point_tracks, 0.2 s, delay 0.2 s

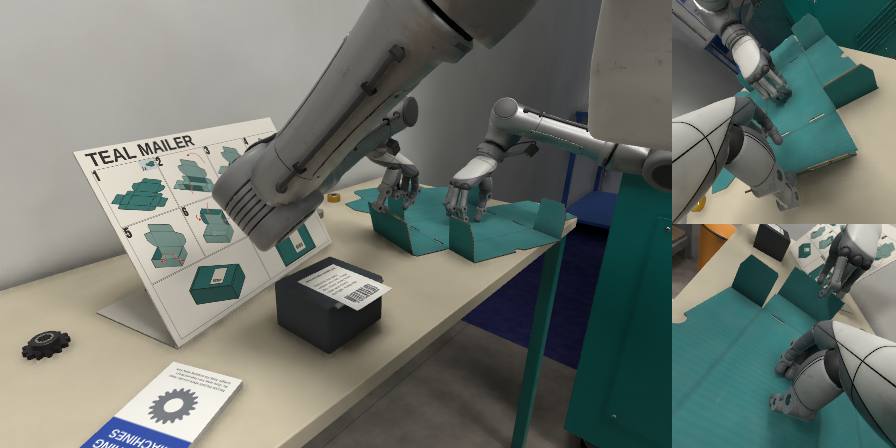R 324 -13 1017, 5 95 31, -91 17 -38, 26, tips 15 29 134, 25 71 135, 7 72 134, -11 75 131. L 127 -29 906, -8 92 39, -79 18 -58, 25, tips 15 -23 123, 17 -80 124, 7 -47 80, -11 -44 71. Base. Camera 372, -1 -93 -36
0: (472.3, 168.0, 0.980)
1: (477.1, 216.0, 1.026)
2: (462.0, 219.1, 1.008)
3: (0.015, 0.029, 0.134)
4: (0.025, 0.071, 0.135)
5: (0.007, 0.072, 0.134)
6: (-0.011, 0.075, 0.131)
10: (401.9, 154.5, 0.859)
11: (386.7, 211.3, 0.893)
12: (401.6, 207.8, 0.919)
13: (0.015, -0.023, 0.123)
14: (0.017, -0.080, 0.124)
15: (0.007, -0.047, 0.080)
16: (-0.011, -0.044, 0.071)
base: (0.000, 0.000, 0.000)

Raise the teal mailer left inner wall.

0: (472.6, 172.4, 0.985)
1: (478.0, 220.0, 1.030)
2: (461.6, 223.3, 1.011)
3: (0.015, 0.027, 0.134)
4: (0.025, 0.074, 0.136)
5: (0.007, 0.074, 0.135)
6: (-0.012, 0.075, 0.131)
10: (390.8, 142.1, 0.836)
11: (378.4, 200.5, 0.876)
12: (392.5, 196.7, 0.898)
13: (0.015, -0.026, 0.122)
14: (0.017, -0.081, 0.124)
15: (0.007, -0.047, 0.081)
